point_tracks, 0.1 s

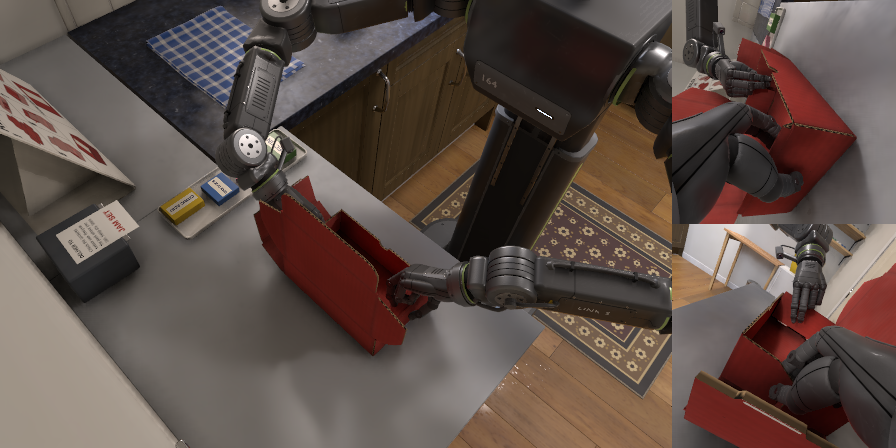R -32 21 968, 30 59 75, 66 44 -61, 0, tips 12 34 104, 20 43 106, 7 43 105, -8 36 47, -18 35 43. L 113 136 884, -38 72 58, 72 63 -31, 22, tips 12 -23 103, 19 -59 105, 5 -56 103, -8 -35 49, -18 -35 45. Base. Camera 841, 2 -57 -82
0: (293.2, 192.5, 0.878)
1: (313.4, 232.4, 0.974)
2: (320.5, 237.5, 0.962)
3: (0.012, 0.034, 0.104)
4: (0.020, 0.043, 0.106)
5: (0.007, 0.043, 0.105)
6: (-0.008, 0.036, 0.047)
7: (-0.018, 0.035, 0.043)
10: (440.4, 255.9, 0.814)
11: (414.1, 314.8, 0.877)
12: (394.5, 297.4, 0.890)
13: (0.012, -0.023, 0.103)
14: (0.019, -0.059, 0.105)
15: (0.005, -0.056, 0.103)
16: (-0.008, -0.035, 0.049)
17: (-0.018, -0.035, 0.045)
base: (0.000, 0.000, 0.000)

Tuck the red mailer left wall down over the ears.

0: (292.7, 194.5, 0.882)
1: (313.4, 233.5, 0.978)
2: (320.5, 238.6, 0.966)
3: (0.016, 0.062, 0.089)
4: (0.014, 0.021, 0.094)
5: (0.005, 0.034, 0.100)
6: (-0.009, 0.035, 0.047)
10: (448.7, 266.1, 0.811)
11: (410.2, 314.3, 0.882)
12: (400.1, 304.3, 0.886)
13: (0.015, -0.038, 0.099)
14: (0.019, -0.051, 0.103)
15: (0.005, -0.051, 0.102)
16: (-0.008, -0.036, 0.047)
17: (-0.018, -0.035, 0.044)
